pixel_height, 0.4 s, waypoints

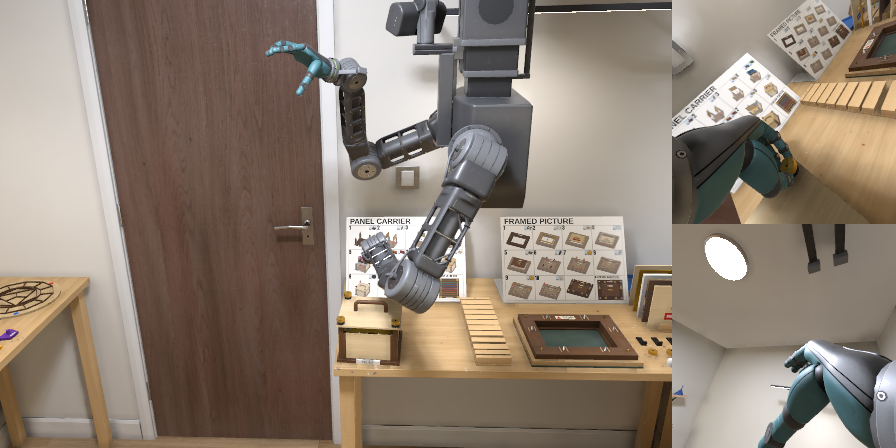R -125 157 1530, -61 34 -71, -48 -88 -1, 96, tips 15 -12 123, 21 106 124, 4 106 125, -13 107 122. L 161 848 1640, -1 100 1, -53 0 -85, 9, tips 14 -36 123, 25 -65 125, 5 -54 121, -10 -42 57. Base. Camera 992, -1 35 94, 100 3 0

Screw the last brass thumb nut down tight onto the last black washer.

R287070835500501501500t500500500 L396293146499504499491t505469486i496523493m500511496r499499499 B500500500
